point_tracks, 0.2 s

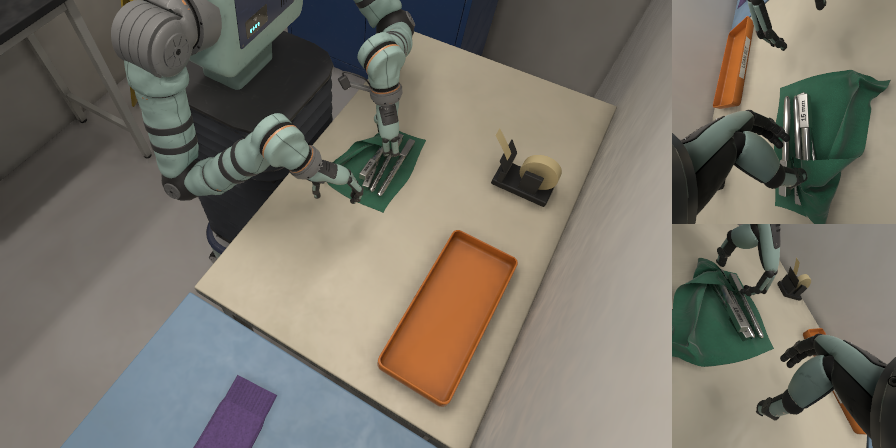R -1 -59 988, 1 52 85, 100 5 -4, 60, tips 13 3 104, 18 76 105, 3 76 105. L 108 -187 1078, 4 22 97, -27 -94 22, 42, tips 13 -12 104, 18 -66 105, 3 -66 105. Base. Camera 883, -1 -52 -85
0: (333.7, 156.6, 0.886)
1: (315.0, 193.1, 0.990)
2: (354.1, 194.8, 0.986)
3: (0.013, 0.003, 0.104)
4: (0.018, 0.076, 0.105)
5: (0.003, 0.076, 0.105)
10: (387.1, 115.9, 0.961)
11: (379.3, 127.2, 1.084)
12: (387.5, 152.0, 1.071)
13: (0.013, -0.012, 0.104)
14: (0.018, -0.066, 0.105)
15: (0.003, -0.066, 0.105)
base: (0.000, 0.000, 0.000)

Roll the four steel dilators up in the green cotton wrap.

0: (333.6, 156.7, 0.886)
1: (314.9, 193.2, 0.990)
2: (354.0, 194.9, 0.987)
10: (382.6, 117.2, 0.962)
11: (378.1, 125.4, 1.086)
12: (383.0, 151.4, 1.074)
